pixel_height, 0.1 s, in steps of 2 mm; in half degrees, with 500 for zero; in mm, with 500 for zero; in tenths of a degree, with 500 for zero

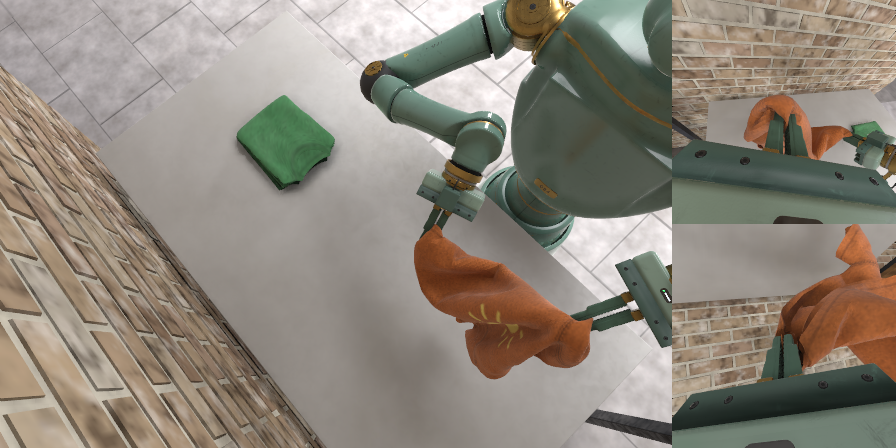R 122 847 231, -41 59 -70, 86 0 -51, 3. L 295 657 55, -81 52 -29, -33 0 94, 5. Base. Camera 1979, -6 95 30, 100 6 0

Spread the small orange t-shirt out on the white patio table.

R430232584503502497502 L588335654502501492495 B500500500
